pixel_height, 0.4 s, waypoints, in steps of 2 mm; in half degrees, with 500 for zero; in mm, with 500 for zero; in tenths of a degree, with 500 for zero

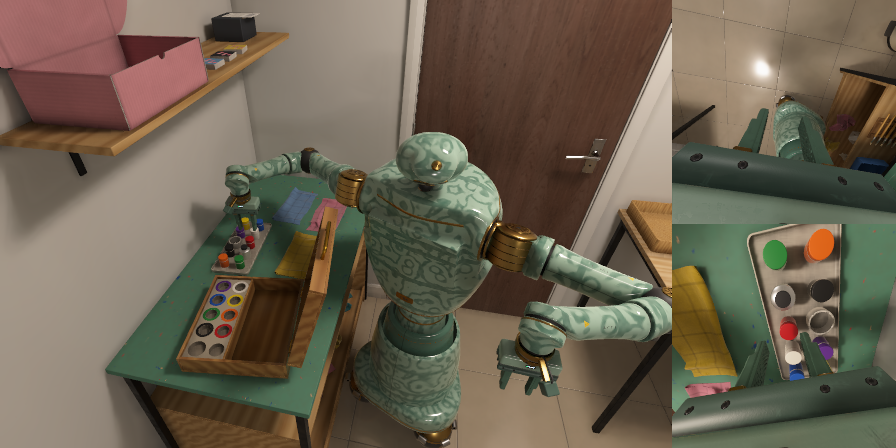R -344 857 1135, 0 100 1, -99 0 12, 43. L 376 803 468, 0 100 0, -96 0 28, 41. Base. Camera 1750, -1 60 80, 100 2 0

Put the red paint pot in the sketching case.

R248239413500501499500 L515385474 B500500500
